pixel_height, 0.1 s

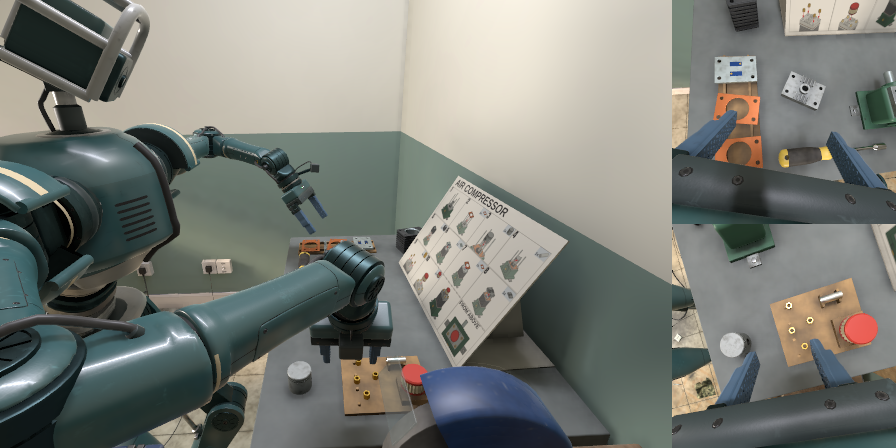R 18 399 421, 0 93 36, 100 1 -3, 63. L -59 369 922, 55 83 -12, -25 2 -97, 110. Base. Camera 497, 0 38 93, 100 1 0

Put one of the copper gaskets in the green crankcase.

R349354098 L311223107502488504500
